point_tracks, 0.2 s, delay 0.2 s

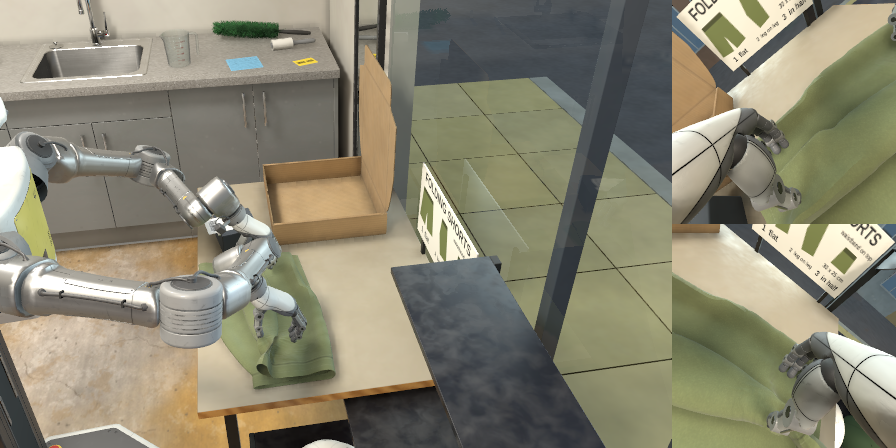R -142 255 1538, -13 83 54, 98 1 21, 59, tips 12 13 134, 25 89 135, 7 89 135, -11 90 131. L -218 106 1755, -13 83 55, -97 0 -23, 60, tips 12 -13 134, 25 -89 135, 7 -88 136, -11 -89 132. Base. Camera 1139, 0 -82 -57
0: (279.3, 291.0, 1.473)
1: (258.7, 330.3, 1.530)
2: (291.9, 329.5, 1.546)
3: (0.012, 0.013, 0.134)
4: (0.025, 0.089, 0.135)
5: (0.007, 0.089, 0.135)
6: (-0.011, 0.090, 0.131)
10: (257.6, 225.6, 1.689)
11: (240.0, 262.2, 1.746)
12: (269.5, 261.8, 1.764)
13: (0.012, -0.013, 0.134)
14: (0.025, -0.089, 0.135)
15: (0.007, -0.088, 0.136)
16: (-0.011, -0.089, 0.132)
base: (0.000, 0.000, 0.000)

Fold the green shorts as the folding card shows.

0: (283.1, 297.2, 1.486)
1: (258.8, 335.3, 1.538)
2: (291.5, 336.0, 1.559)
10: (262.0, 231.9, 1.701)
11: (241.1, 266.9, 1.754)
12: (270.1, 268.3, 1.775)
13: (0.013, -0.013, 0.134)
14: (0.024, -0.089, 0.135)
